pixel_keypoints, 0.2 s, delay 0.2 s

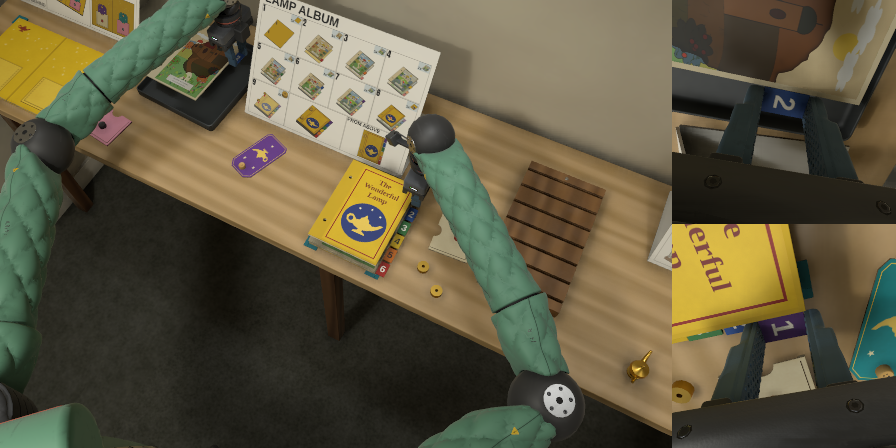R 183 -64 1317, 3 46 89, 48 -79 39, 31. L -242 -414 1496, 4 46 89, 53 -76 38, 31. Base. Camera 1193, -3 -46 -89

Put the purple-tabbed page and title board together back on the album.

R589410501581461506585450497 L392193500404244496398252504 B500500500
